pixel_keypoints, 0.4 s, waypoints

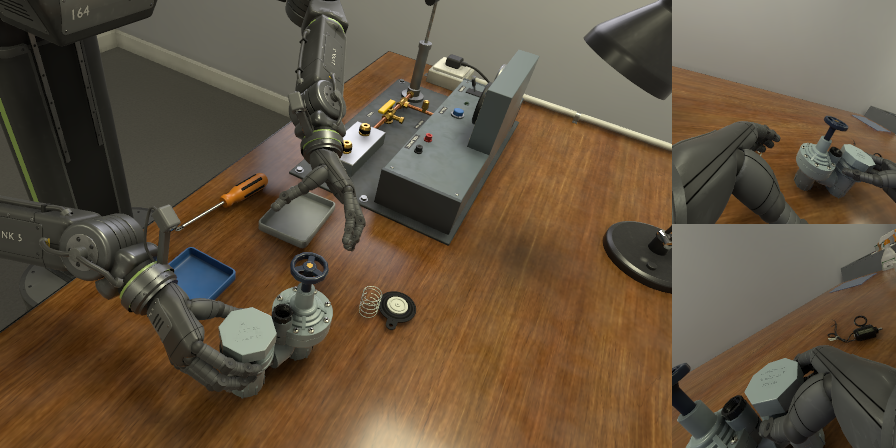R -98 138 559, 84 31 44, 12 68 -72, 52, tips 12 9 105, 17 73 105, 3 74 105, -10 68 102, -23 75 92. L -35 0 673, -50 82 -28, -86 -42 30, 81, tips 12 18 99, 18 -97 100, 3 -98 101, -11 -98 97, -23 -93 82. Camera 566, 12 -73 -67

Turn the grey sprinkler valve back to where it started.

R312614535417663469399726484t503537490i499477497m501488498r500495500l500500500 L516397500t500500500i500500499m500501501r500500501l500497498
